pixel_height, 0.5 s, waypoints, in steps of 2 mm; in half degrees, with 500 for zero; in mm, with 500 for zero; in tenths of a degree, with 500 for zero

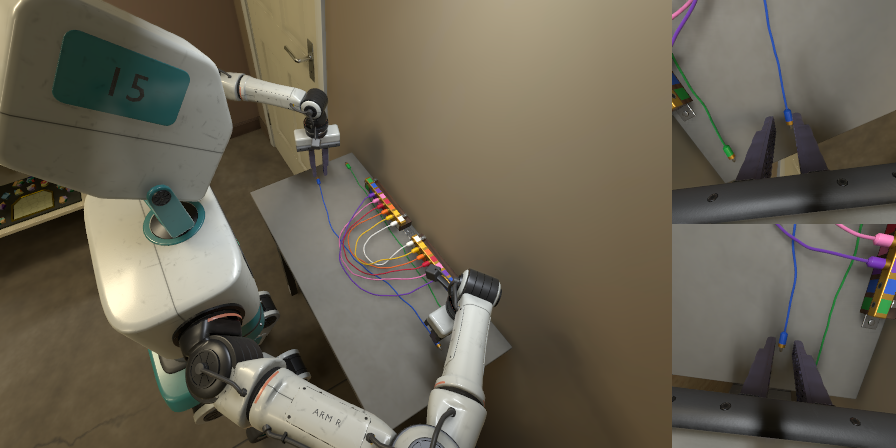R 250 808 239, 1 100 0, 87 -1 50, 24. L -54 811 767, 1 100 0, -98 1 -18, 24. Base. Camera 1693, 0 82 57, 100 0 0

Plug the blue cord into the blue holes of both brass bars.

R435339418500506501500 L318179417500494502500 B500500500
